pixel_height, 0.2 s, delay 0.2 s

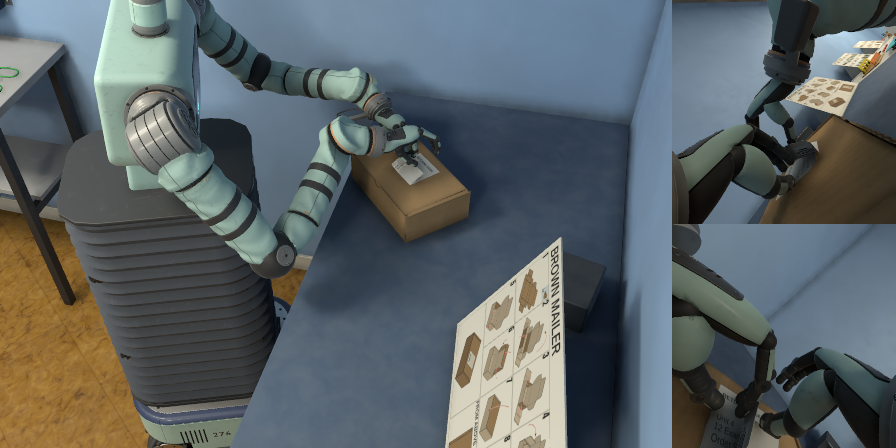R 145 1053 1267, 58 81 10, 80 -59 14, 38, tips 11 10 103, 18 60 106, 3 60 105. L 106 1081 1301, 38 76 -53, -44 65 62, 9, tips 6 -31 103, 17 -52 105, 3 -53 105. Base. Camera 1173, -3 70 71, 100 4 0

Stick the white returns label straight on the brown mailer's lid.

R420162097500500500492t501508501i500500500m500500500 L405156086501500501533t505533502i500499500m500500500 B500500500
